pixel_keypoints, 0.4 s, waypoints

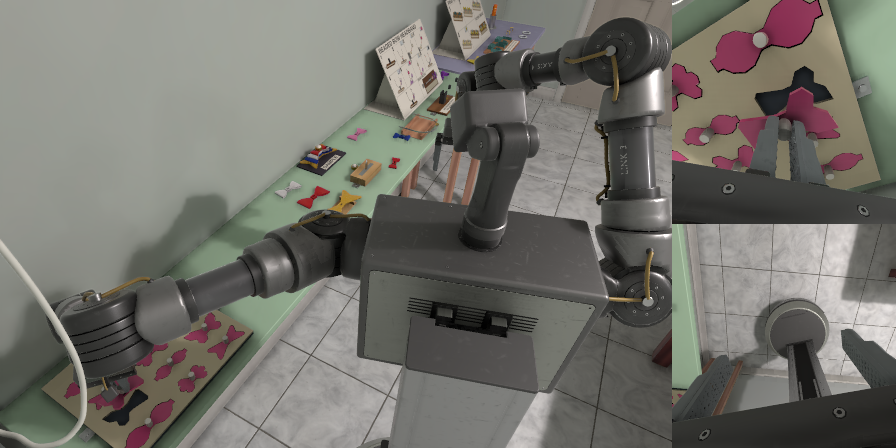R 307 -138 1122, 0 75 66, 98 14 -16, 110. L -486 368 1026, -3 69 72, -94 22 -25, 13. Base. Camera 1953, 0 -75 -66

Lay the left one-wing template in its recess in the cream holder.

R632350501596410501650420501 L268718508281756508290753505 B500500500
